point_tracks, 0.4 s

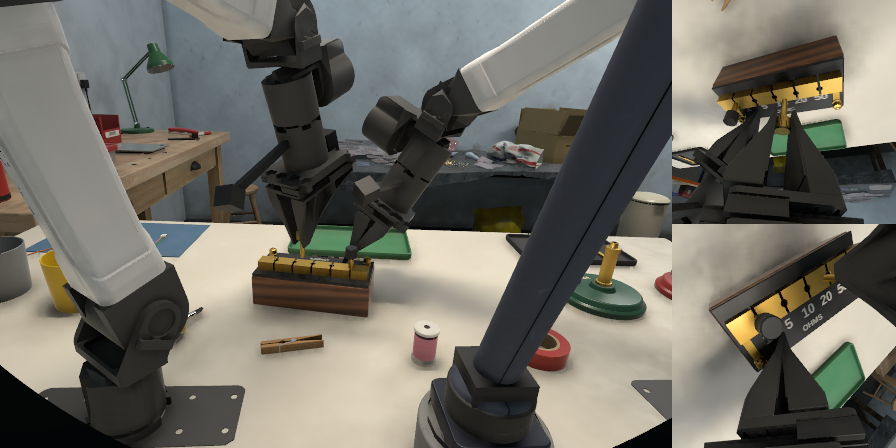R 17 46 559, -52 78 35, -78 -60 17, 0. L -48 17 519, 18 81 56, -77 -24 59, 15. Camera 294, 2 -94 -34
0: (396.1, 187.1, 0.517)
1: (352.8, 260.2, 0.557)
2: (341.7, 251.5, 0.561)
10: (274.6, 152.8, 0.452)
11: (289.2, 232.9, 0.529)
12: (308.3, 239.7, 0.508)

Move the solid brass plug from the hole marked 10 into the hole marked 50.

0: (396.3, 187.0, 0.517)
1: (352.8, 260.1, 0.557)
2: (341.7, 251.4, 0.561)
10: (247.7, 152.0, 0.458)
11: (269.0, 231.8, 0.533)
12: (281.7, 236.5, 0.518)
